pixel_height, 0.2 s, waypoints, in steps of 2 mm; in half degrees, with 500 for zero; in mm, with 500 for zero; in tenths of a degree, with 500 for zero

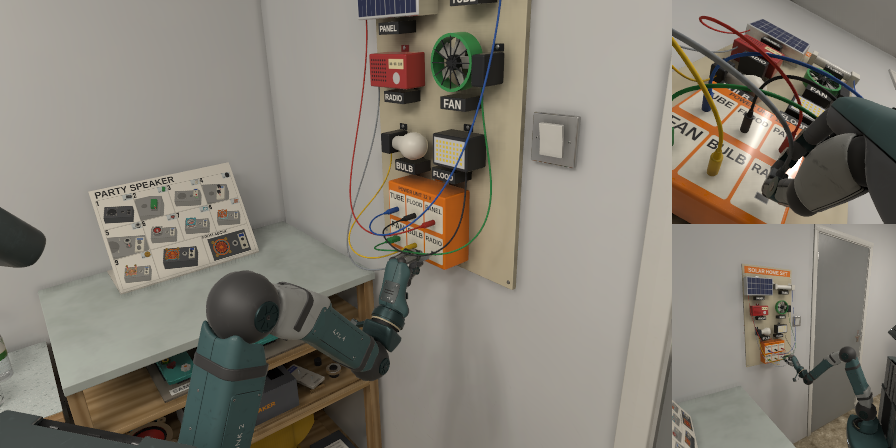R 136 470 987, 63 -3 77, -1 -100 -3, 0, tips 15 39 124, 16 58 125, 7 45 63. Base. Camera 1454, -3 36 93, 100 7 0

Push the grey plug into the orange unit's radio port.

R417259492501500500500t503517493i503483493 B500500500
